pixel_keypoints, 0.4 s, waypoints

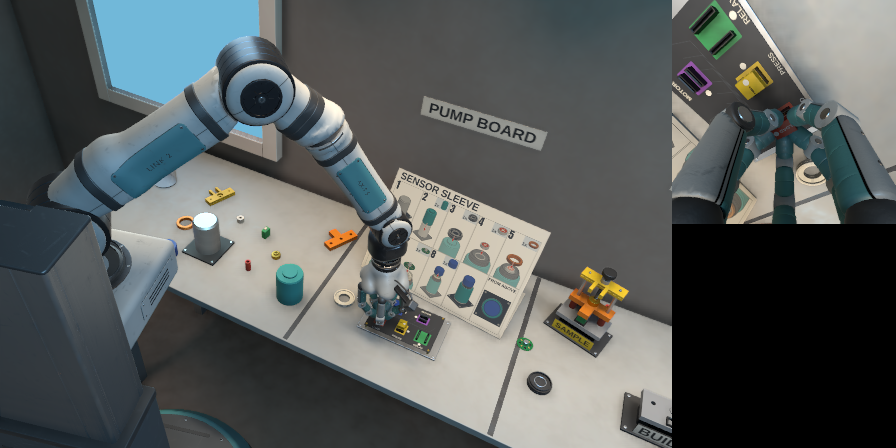R 99 193 1224, -1 76 65, -90 -29 33, 10, tips 0 -14 146, 17 -5 146, 7 10 146, -7 10 145, -15 -5 147. Base. Camera 1754, 6 -74 -67

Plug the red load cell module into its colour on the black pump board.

R545580509549640507535632509t500524483i467510474m481473474r518474475l534511473 B500500500
